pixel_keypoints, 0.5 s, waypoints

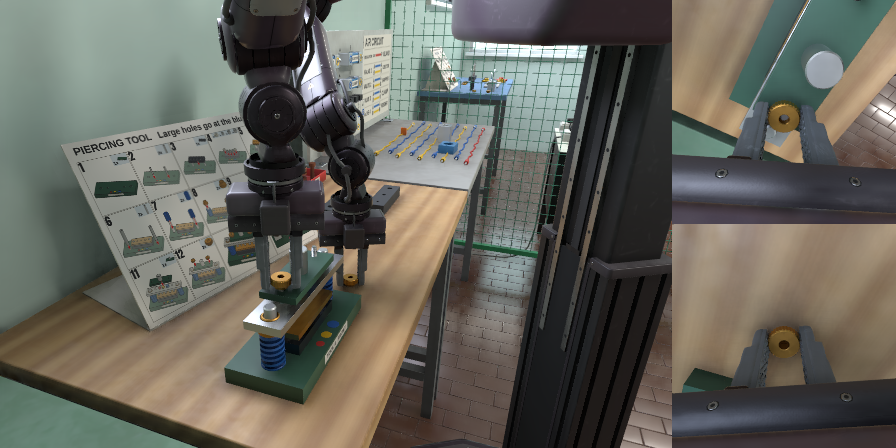R 26 95 838, 0 92 39, 99 -4 9, 26. L -70 67 597, 0 92 39, 100 -3 6, 27. Base. Camera 427, 0 -92 -39

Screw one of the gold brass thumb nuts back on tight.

R514485500507579502519578499 L438443503463588474425569530 B500500500
